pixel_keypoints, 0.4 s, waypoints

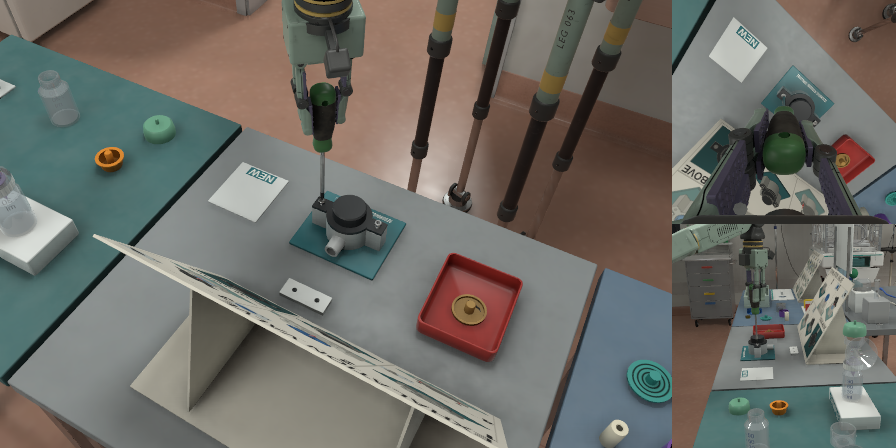R -17 -143 776, -2 62 79, 98 -16 15, 31. Camera 734, 2 -63 -77

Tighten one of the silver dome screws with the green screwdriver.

R487205502478344489491315511
